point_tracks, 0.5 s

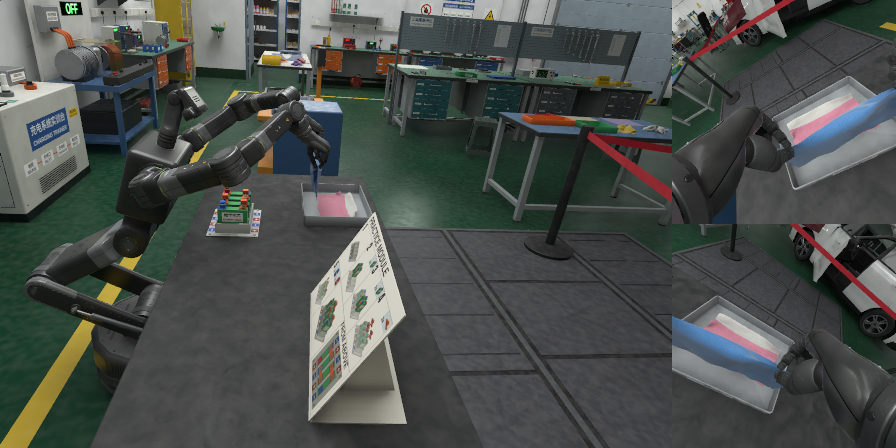R -67 -211 1565, -10 83 55, 99 3 13, 0, tips 17 41 123, 17 56 125, 7 45 63, -10 44 55, -22 42 50. L -91 -301 1745, -5 96 26, -99 -2 -13, 0, tips 16 -38 124, 17 -51 123, 7 -45 63, -10 -43 56, -22 -42 51. Base. Camera 1513, 8 -90 -44
0: (318.9, 133.5, 1.499)
1: (313.6, 164.7, 1.564)
2: (319.1, 164.9, 1.567)
3: (0.017, 0.041, 0.123)
4: (0.017, 0.056, 0.125)
5: (0.007, 0.045, 0.063)
6: (-0.010, 0.044, 0.055)
7: (-0.022, 0.042, 0.050)
10: (313.7, 117.8, 1.713)
11: (310.0, 148.2, 1.743)
12: (314.9, 148.4, 1.746)
13: (0.016, -0.038, 0.124)
14: (0.017, -0.051, 0.123)
15: (0.007, -0.045, 0.063)
16: (-0.010, -0.043, 0.056)
17: (-0.022, -0.042, 0.051)
base: (0.000, 0.000, 0.000)

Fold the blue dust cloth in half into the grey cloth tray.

0: (315.1, 140.9, 1.511)
1: (310.2, 171.6, 1.575)
2: (315.7, 171.8, 1.577)
3: (0.017, 0.055, 0.118)
4: (0.018, 0.041, 0.119)
5: (0.006, 0.045, 0.062)
10: (311.0, 124.5, 1.725)
11: (307.4, 154.7, 1.754)
12: (312.3, 154.9, 1.757)
13: (0.021, -0.074, 0.105)
14: (0.023, -0.022, 0.105)
17: (-0.021, -0.041, 0.052)
